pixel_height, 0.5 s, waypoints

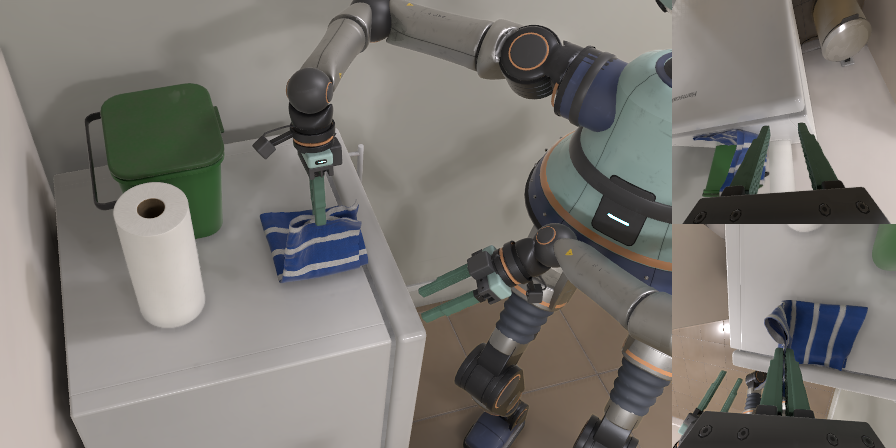R -18 978 913, 6 98 -20, -27 21 94, 3. L 162 1068 802, -79 62 -2, 3 0 -100, 40. Camera 1113, 1 74 67, 100 -1 0

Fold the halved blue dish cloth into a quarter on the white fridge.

R310200116487500496497 L427302045
